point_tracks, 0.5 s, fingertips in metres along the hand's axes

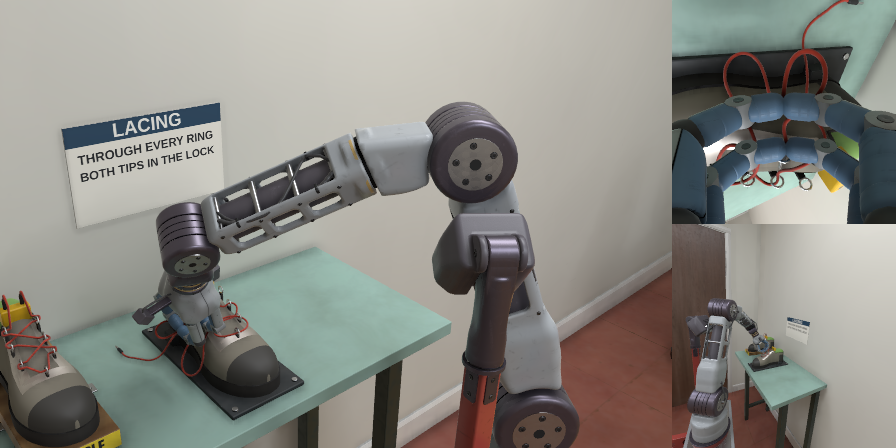R -237 162 1076, -17 56 81, -69 -66 31, 0, tips 19 -6 131, 18 6 131, -18 8 131, -18 -6 131. Base. Camera 697, 2 -91 -41
0: (187.9, 287.0, 0.978)
1: (192.6, 326.9, 1.073)
2: (184.9, 318.2, 1.079)
3 thumb: (0.019, -0.006, 0.131)
4 index: (0.018, 0.006, 0.131)
5 middle: (-0.018, 0.008, 0.131)
6 ring: (-0.018, -0.006, 0.131)
base: (0.000, 0.000, 0.000)

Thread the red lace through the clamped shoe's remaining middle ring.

0: (179.5, 292.9, 0.977)
1: (194.6, 326.9, 1.077)
2: (187.0, 318.4, 1.084)
3 thumb: (0.019, -0.002, 0.129)
4 index: (0.018, 0.000, 0.128)
5 middle: (-0.018, 0.002, 0.128)
6 ring: (-0.018, 0.000, 0.128)
